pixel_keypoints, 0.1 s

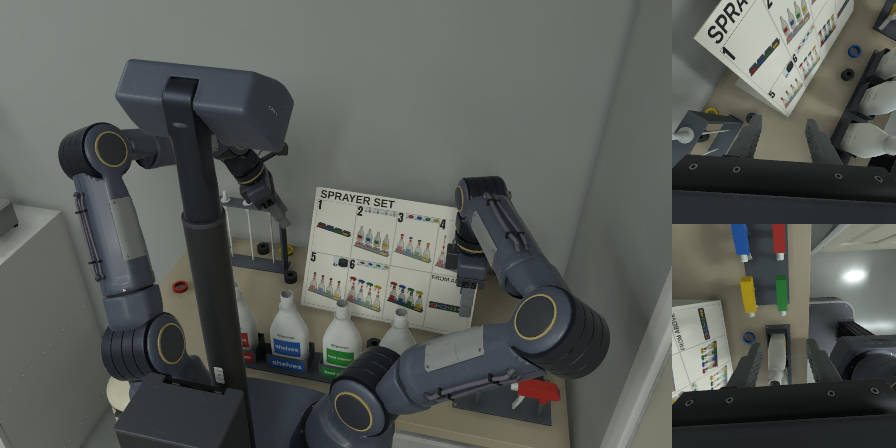R 240 139 1122, 1 82 57, -20 56 -80, 52. L -122 -20 1394, 47 68 57, 18 56 -81, 52. Base. Camera 1891, -1 -82 -57

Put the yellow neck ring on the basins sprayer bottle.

R636533500 L411426508446486518436464514 B500500500
